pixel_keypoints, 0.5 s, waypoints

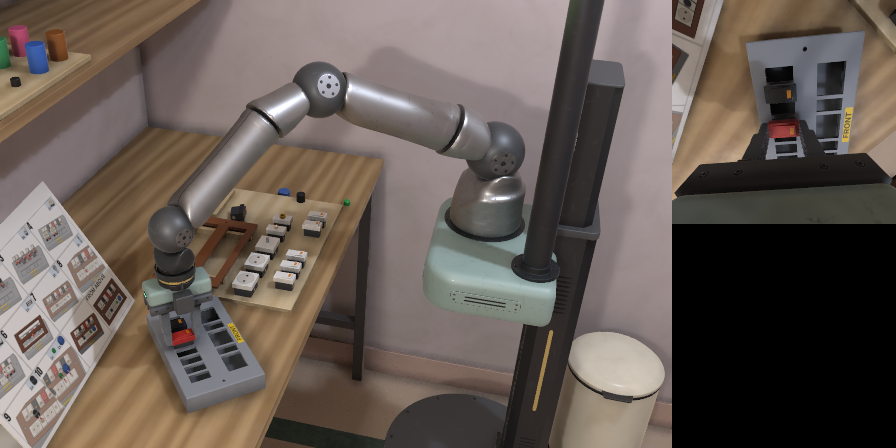R -279 199 1433, -2 85 52, 89 -22 40, 41. Base. Camera 996, 2 -85 -53

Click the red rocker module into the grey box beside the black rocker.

R342596509334681510360669507 B500500500
